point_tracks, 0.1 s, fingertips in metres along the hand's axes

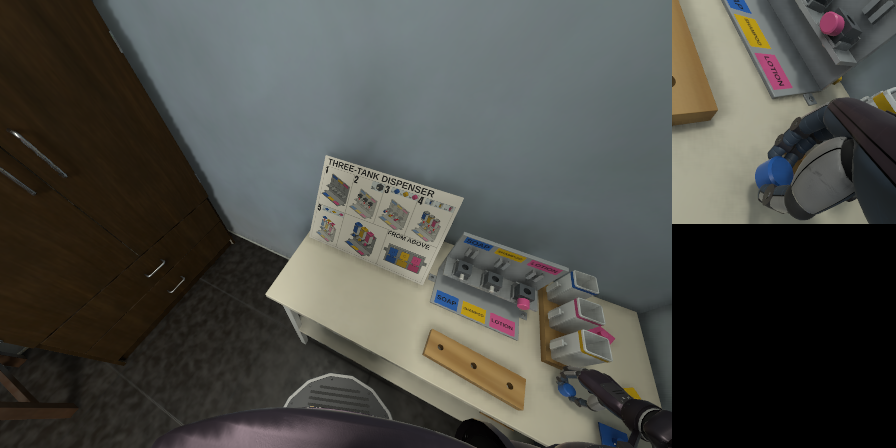R 544 387 560, 0 61 79, -9 -79 61, 19, tips 13 23 104, 20 54 105, 6 55 106, -8 35 48, -18 34 43. Base. Head 7 52. Camera 730, 0 -61 -79
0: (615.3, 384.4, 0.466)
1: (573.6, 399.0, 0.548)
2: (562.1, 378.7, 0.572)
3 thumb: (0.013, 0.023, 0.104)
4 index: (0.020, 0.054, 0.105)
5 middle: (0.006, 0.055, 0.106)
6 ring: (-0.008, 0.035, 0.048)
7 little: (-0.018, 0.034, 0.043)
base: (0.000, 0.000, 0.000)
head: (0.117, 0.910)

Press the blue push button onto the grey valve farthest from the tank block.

0: (615.0, 385.3, 0.463)
1: (571.5, 394.7, 0.552)
2: (564.3, 382.0, 0.567)
3 thumb: (0.014, 0.035, 0.101)
4 index: (0.019, 0.047, 0.103)
5 middle: (0.005, 0.048, 0.103)
7 little: (-0.018, 0.035, 0.043)
